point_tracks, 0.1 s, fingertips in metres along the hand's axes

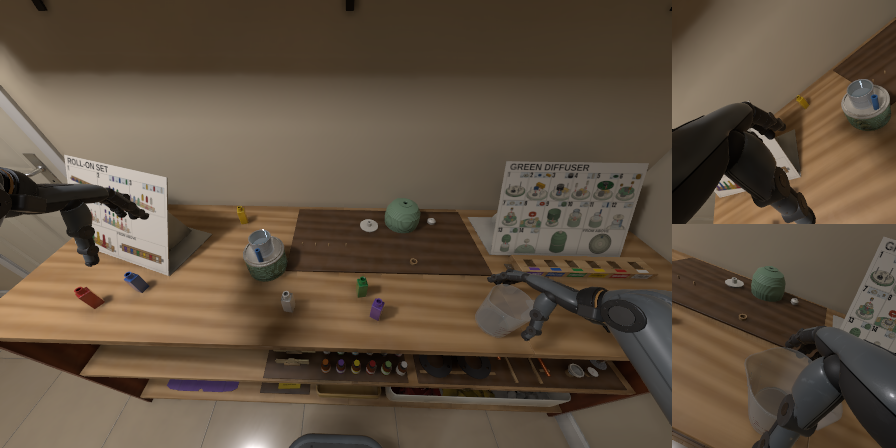R 407 193 542, -36 68 64, 3 -68 74, 96, tips 17 -21 117, 30 116 118, 6 116 120, -19 116 116. L -417 19 436, -1 73 68, -3 68 -73, 96, tips 17 13 122, 29 -106 123, 6 -107 125, -18 -107 121. Base. Head 2 43. Camera 603, 0 -73 -68
0: (557.8, 278.1, 0.465)
1: (522.0, 330.0, 0.499)
2: (495.9, 283.5, 0.584)
3 thumb: (0.017, -0.021, 0.117)
4 index: (0.030, 0.116, 0.118)
5 middle: (0.006, 0.116, 0.120)
6 ring: (-0.019, 0.116, 0.116)
10: (65.6, 178.2, 0.355)
11: (90.6, 257.0, 0.394)
12: (135.7, 213.2, 0.479)
13 thumb: (0.017, 0.013, 0.122)
14 index: (0.029, -0.106, 0.123)
15 middle: (0.006, -0.107, 0.125)
16 ring: (-0.018, -0.107, 0.121)
base: (0.000, 0.000, 0.000)
head: (0.029, 0.752)

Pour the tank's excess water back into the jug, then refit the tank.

0: (562.1, 274.3, 0.456)
1: (525.4, 327.5, 0.490)
2: (498.3, 280.6, 0.576)
3 thumb: (0.017, -0.022, 0.116)
10: (65.8, 178.2, 0.355)
11: (90.7, 257.0, 0.394)
12: (135.7, 213.2, 0.479)
